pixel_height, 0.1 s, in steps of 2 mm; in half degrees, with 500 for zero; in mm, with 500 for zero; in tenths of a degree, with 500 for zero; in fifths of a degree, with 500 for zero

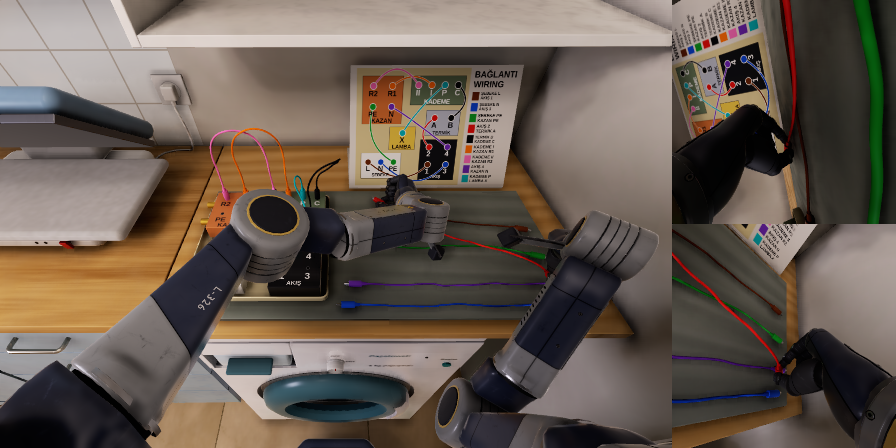R 411 493 311, 24 97 -11, 42 0 91, 0, tips 16 37 124, 16 59 126, 7 45 63, -10 43 56, -22 42 51. L 117 535 553, -61 60 51, -64 0 -77, 1, tips 15 -36 122, 16 -60 124, 7 -44 69, -10 -40 61, -21 -39 55. Base. Head 0 48. Camera 1455, 0 75 67, 100 0 0

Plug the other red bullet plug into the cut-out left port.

R551273481500500500499t502512496i502489496m500500500r500500500l501499500 L381202458499500500499t502482493i504521492m500500497r500500498l500500498 B500500500
